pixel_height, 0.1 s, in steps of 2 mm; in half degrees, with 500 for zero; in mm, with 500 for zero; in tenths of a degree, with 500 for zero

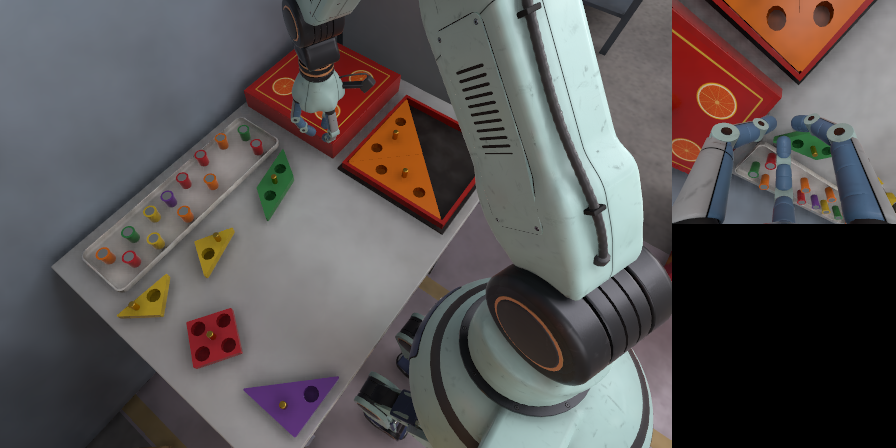R -39 629 555, 0 100 1, -46 1 -89, 20, tips 0 -18 147, 16 9 146, -15 9 146. Base. Camera 1514, -1 88 47, 100 1 0

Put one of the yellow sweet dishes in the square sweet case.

R319129443500500500499t500500500i500500500m499500500 B500500500
